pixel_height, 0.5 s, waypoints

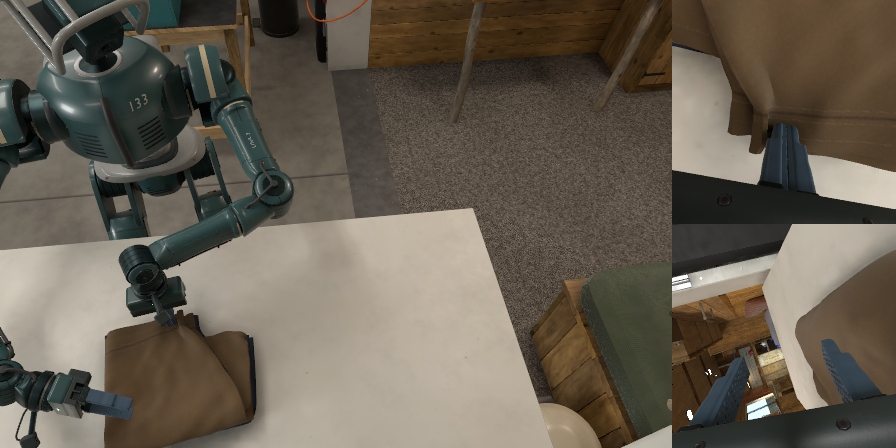R -384 941 254, 94 31 -12, -31 95 5, 70. L -370 1036 472, 3 100 -9, -96 1 -27, 0. Base. Camera 1086, 0 82 58, 100 0 0

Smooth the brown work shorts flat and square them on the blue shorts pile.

R124407144 L173318049500500499523 B500500500
